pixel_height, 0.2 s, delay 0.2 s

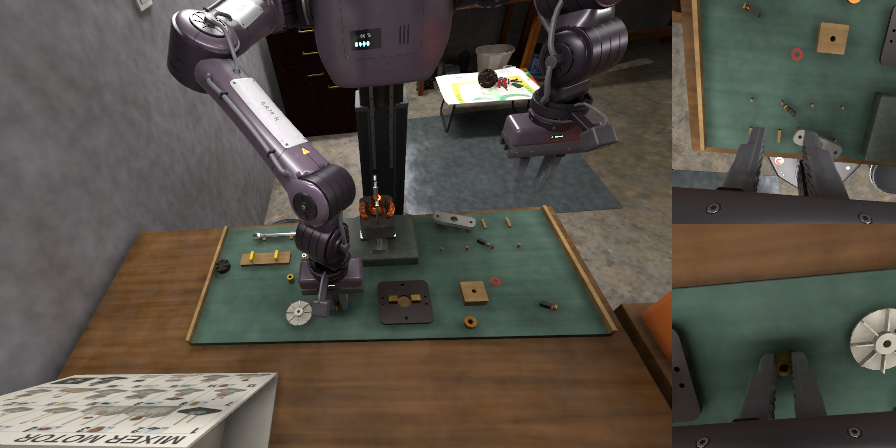R -70 585 318, -1 100 0, -100 -1 3, 12. L 272 393 413, 0 100 0, -100 0 2, 30. Base. Camera 623, -9 74 67, 99 13 0

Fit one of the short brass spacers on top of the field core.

R338278105500500500497 L526182230500500500500 B500500500
